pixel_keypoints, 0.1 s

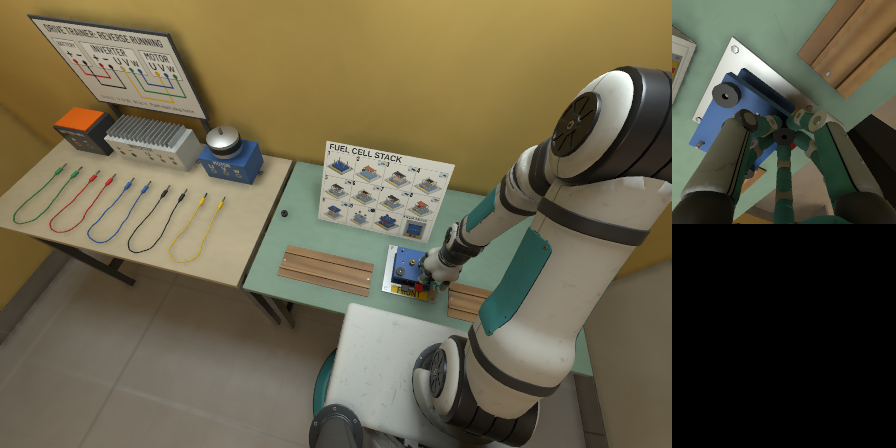R 298 165 850, 0 51 86, -49 75 -45, 21, tips 0 -18 146, 18 -6 146, 11 15 146, -11 15 146, -18 -6 146. Base. Camera 909, 0 -51 -86

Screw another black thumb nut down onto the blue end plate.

R607556501595574497593584505t500505498i491503495m494494496r506494496l509503495
